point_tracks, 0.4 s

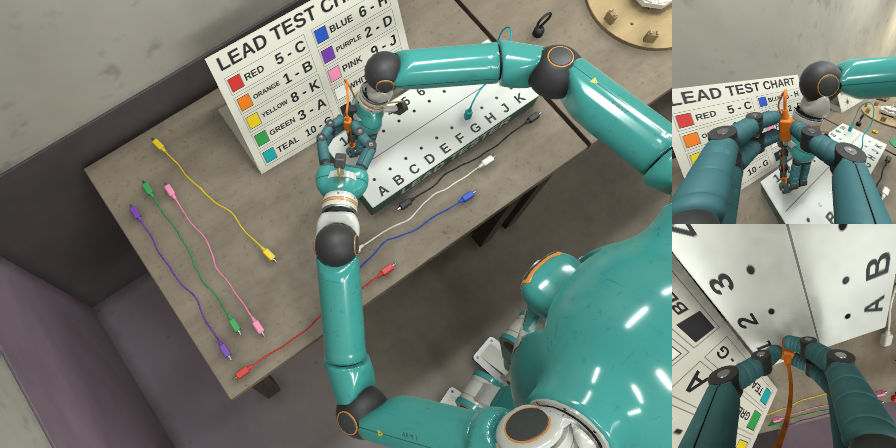R 37 -171 1397, -21 44 87, 29 88 -38, 2, tips 0 -10 145, 12 6 145, -12 13 146. L 19 -174 1187, 8 -89 45, 100 7 -3, 8, tips 0 14 144, 12 -12 146, -12 -11 147. Base. Camera 1351, 0 -32 -95
0: (367.1, 108.4, 1.293)
1: (350.9, 137.7, 1.402)
2: (354.1, 146.6, 1.393)
3: (0.000, -0.010, 0.145)
4: (0.012, 0.006, 0.145)
5: (-0.012, 0.013, 0.146)
10: (340.5, 184.1, 1.133)
11: (353.3, 126.8, 1.186)
12: (337.5, 125.7, 1.187)
13: (0.000, 0.014, 0.144)
14: (0.012, -0.012, 0.146)
15: (-0.012, -0.011, 0.147)
base: (0.000, 0.000, 0.000)

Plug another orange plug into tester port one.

0: (367.1, 107.6, 1.289)
1: (350.9, 137.7, 1.397)
2: (353.7, 145.6, 1.389)
3: (0.000, 0.002, 0.139)
4: (0.012, 0.004, 0.144)
5: (-0.012, -0.006, 0.138)
10: (340.7, 184.3, 1.133)
11: (351.1, 126.9, 1.186)
12: (339.9, 126.1, 1.187)
13: (0.000, 0.000, 0.138)
14: (0.012, -0.001, 0.142)
15: (-0.012, 0.001, 0.142)
